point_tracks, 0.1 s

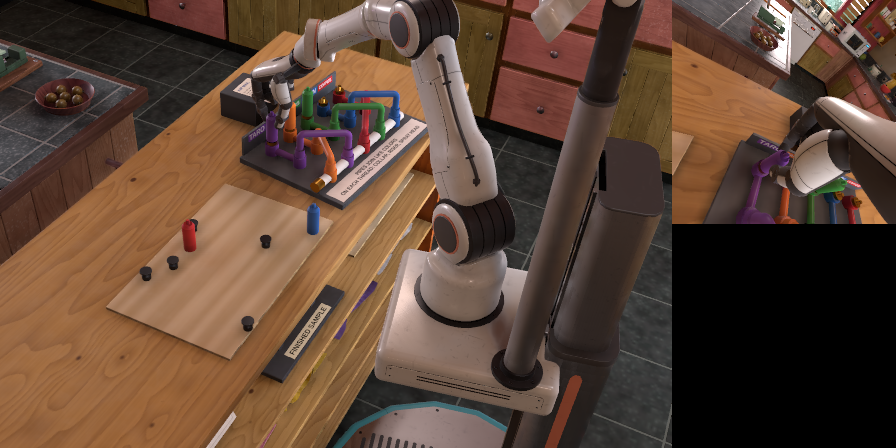R -155 -257 1988, -4 75 66, -73 -48 49, 11, tips 22 44 176, 22 88 178, 10 63 99, -14 59 88, -30 57 80. Base. Camera 1234, 5 -75 -65
0: (270.7, 74.2, 1.908)
1: (275.6, 119.8, 1.980)
2: (266.8, 114.5, 1.995)
3: (0.022, 0.044, 0.176)
4: (0.022, 0.088, 0.178)
5: (0.010, 0.063, 0.099)
6: (-0.014, 0.059, 0.088)
7: (-0.030, 0.057, 0.080)
base: (0.000, 0.000, 0.000)

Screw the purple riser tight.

0: (270.6, 74.0, 1.907)
1: (276.1, 120.1, 1.978)
2: (266.0, 114.1, 1.995)
3: (0.024, 0.040, 0.176)
4: (0.021, 0.092, 0.178)
5: (0.009, 0.063, 0.099)
6: (-0.014, 0.059, 0.089)
